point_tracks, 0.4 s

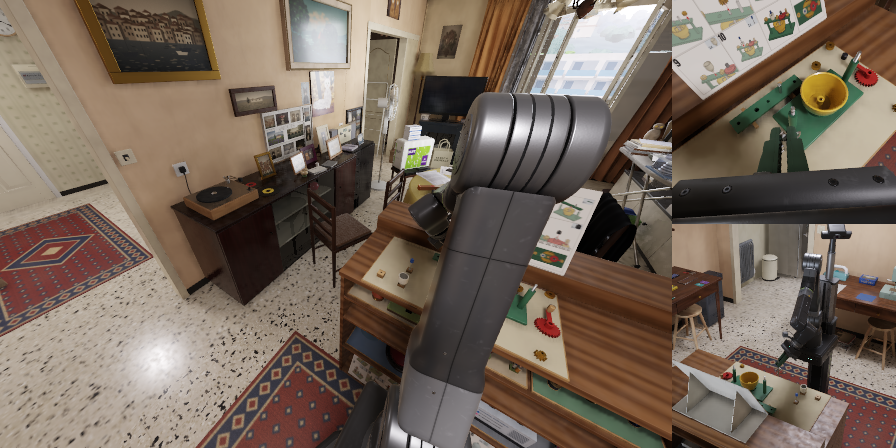R 382 75 737, 64 47 60, 33 53 -78, 6. Base. Camera 687, 0 -82 -57
0: (439.7, 229.3, 0.664)
1: (450.5, 243.9, 0.747)
2: (456.4, 248.8, 0.727)
base: (0.000, 0.000, 0.000)

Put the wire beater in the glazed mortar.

0: (474.8, 237.1, 0.646)
1: (482.8, 251.6, 0.726)
2: (488.2, 255.7, 0.710)
